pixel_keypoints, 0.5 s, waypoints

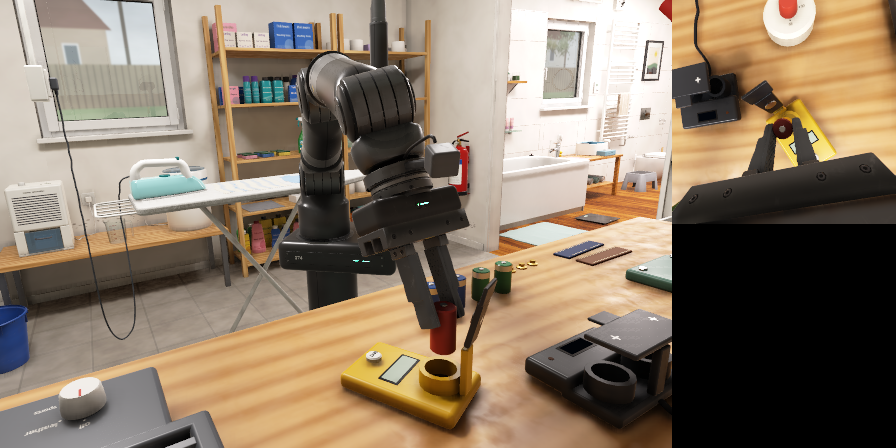R 104 87 438, 28 95 -12, -83 18 -52, 25. Camera 1176, -4 -97 -25

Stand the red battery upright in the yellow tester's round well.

R564508514607671499593680529
